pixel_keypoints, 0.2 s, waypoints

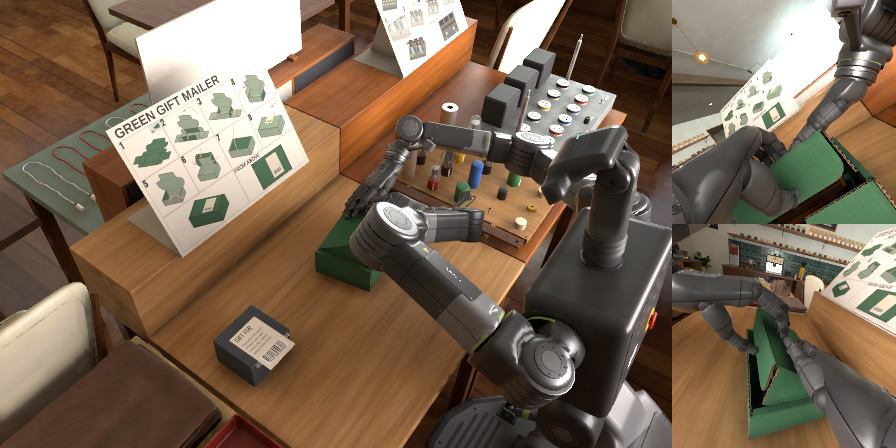R 126 -24 1457, 11 95 29, -85 24 -47, 30, tips 54 104 75, 27 144 96, 5 154 101, -17 145 98, -40 123 85. L 108 -11 1368, -55 36 75, 70 69 18, 43, tips 15 -17 124, 21 -76 126, 4 -75 125, -12 -76 122, -27 -78 109. Base. Camera 1858, 0 -71 -70

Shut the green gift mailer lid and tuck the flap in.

R547420501554485504541490505t501500500i500499501m500500500r500500500l500499501 L578473507552510506537486506t500499500m500501500r500501500l500501500 B500500500
